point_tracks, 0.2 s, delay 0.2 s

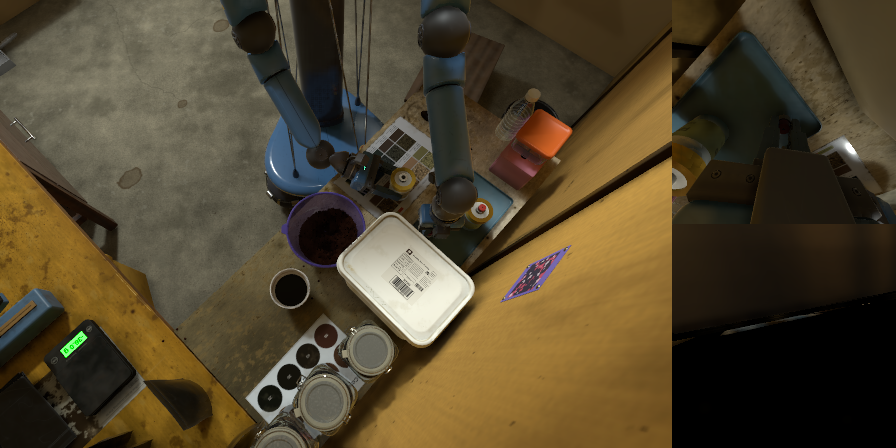R 167 -101 1008, 93 34 15, 29 -90 32, 55. L 242 17 970, 0 33 94, -100 -3 1, 16. Base. Camera 952, 0 -33 -94
0: (356.5, 168.2, 0.990)
1: (394.7, 197.2, 0.996)
2: (401.3, 172.6, 1.020)
10: (442.1, 212.9, 0.857)
11: (422.7, 229.4, 0.970)
12: (436.9, 229.8, 0.970)
base: (0.000, 0.000, 0.000)

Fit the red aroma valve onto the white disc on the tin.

0: (356.3, 168.2, 0.992)
1: (394.8, 195.5, 1.000)
2: (400.6, 174.2, 1.020)
10: (444.7, 202.3, 0.820)
11: (427.4, 220.8, 0.933)
12: (435.7, 221.2, 0.933)
